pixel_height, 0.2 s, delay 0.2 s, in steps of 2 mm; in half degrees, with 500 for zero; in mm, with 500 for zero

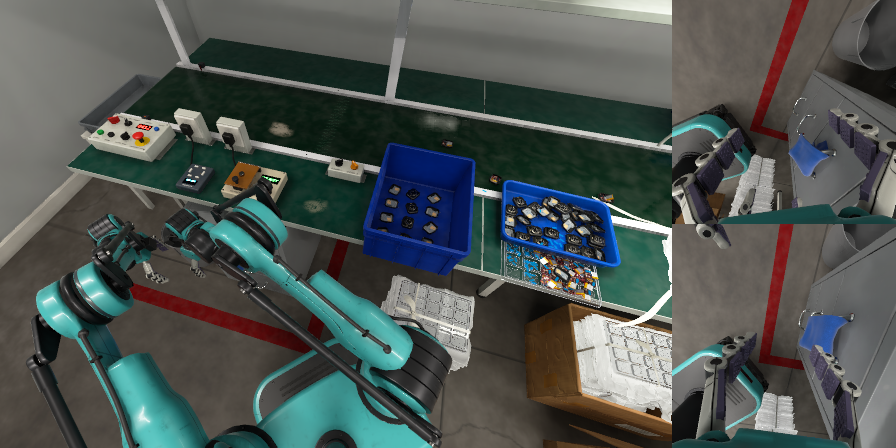R -436 906 435, -10 99 3, 30 0 95, 80. L -595 929 436, 14 99 4, -31 0 95, 116. Camera 1524, 0 84 55, 100 0 0

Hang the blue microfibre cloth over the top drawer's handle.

R203259327500500500500 L165264298500500500500
